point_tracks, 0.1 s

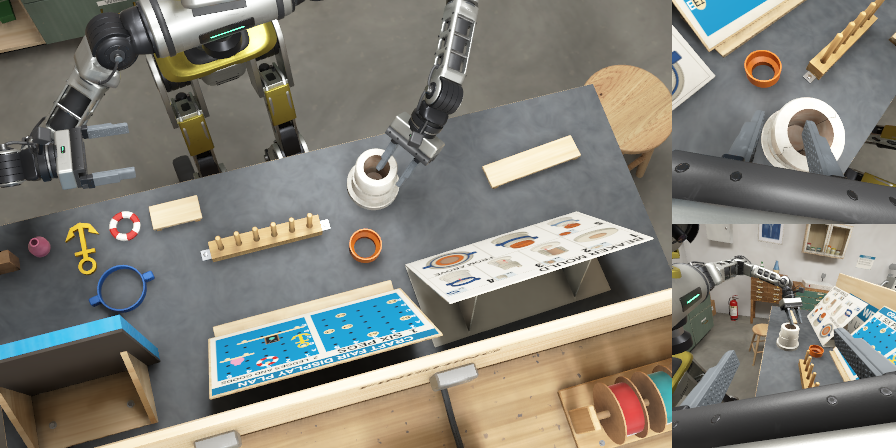R -392 -137 1440, 96 -17 22, 27 74 -61, 110. L 119 -110 1657, -46 70 54, -75 -64 19, 45. Base. Camera 1662, 4 -31 -95
0: (57.1, 159.4, 1.414)
1: (120.6, 126.0, 1.479)
2: (128.0, 174.0, 1.400)
10: (420.1, 128.7, 1.592)
11: (379.2, 162.2, 1.663)
12: (402.2, 181.2, 1.651)
base: (0.000, 0.000, 0.000)

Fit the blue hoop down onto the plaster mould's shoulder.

0: (54.9, 175.6, 1.436)
1: (119.4, 147.3, 1.508)
2: (124.5, 198.8, 1.434)
10: (439.1, 113.6, 1.570)
11: (396.8, 148.1, 1.641)
12: (420.3, 167.3, 1.629)
